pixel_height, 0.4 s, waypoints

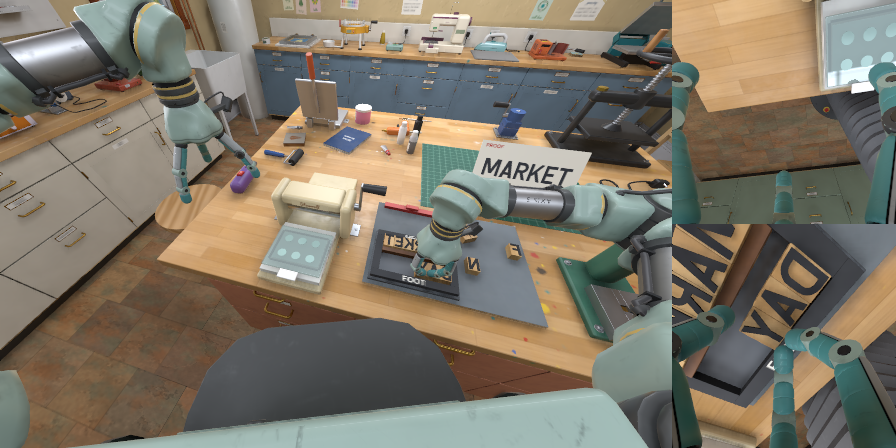R 227 494 282, 6 100 -2, -18 -1 -98, 33, tips 0 -54 146, 9 5 147, -9 5 146. L -261 296 405, 0 100 0, 100 0 9, 142, tips 0 82 147, 71 -41 147, -71 -41 147. Base. Camera 560, 0 75 66, 100 0 0

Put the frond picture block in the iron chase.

R448244078500414503501t500500500i500500500m499500500 L216173264500500500500 B500500500
